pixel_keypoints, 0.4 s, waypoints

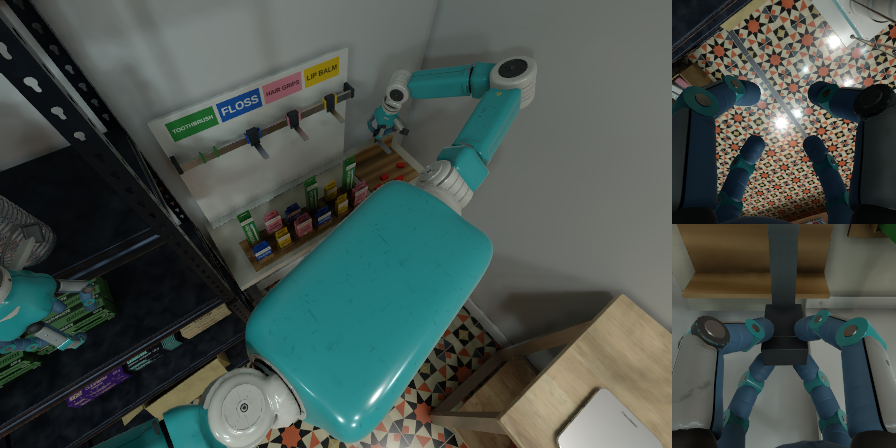R 150 -327 1094, -16 32 93, -97 -23 -9, 24, tips 0 -19 122, 19 0 122, 0 18 122, -18 0 122. L -386 140 446, -2 51 86, 67 -63 40, 48, tips 0 31 123, 30 0 124, 0 -30 124, -30 0 124. Base. Camera 976, 1 -52 -86

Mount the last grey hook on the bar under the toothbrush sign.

R526340392523379402514376404t500505498i492499497m501495498r505499498 L155604500256616502206673498t500500500i500500500m500500500r500500500 B500500500
